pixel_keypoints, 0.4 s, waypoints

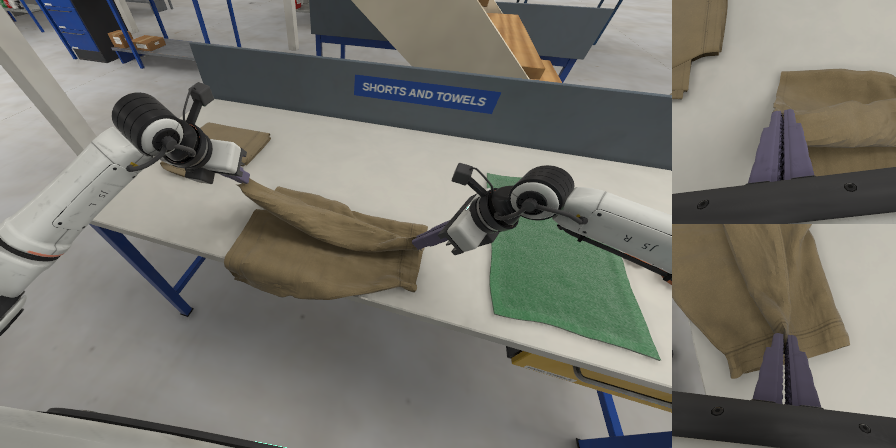R 188 39 603, -37 32 87, 67 -56 49, 4. L -210 -105 609, 12 9 99, 98 16 -13, 3. Base. Head 9 49. Camera 1367, 0 -66 -75

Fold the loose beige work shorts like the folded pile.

R624512499579536504584529498 L359445451397458462391457461 B500500500
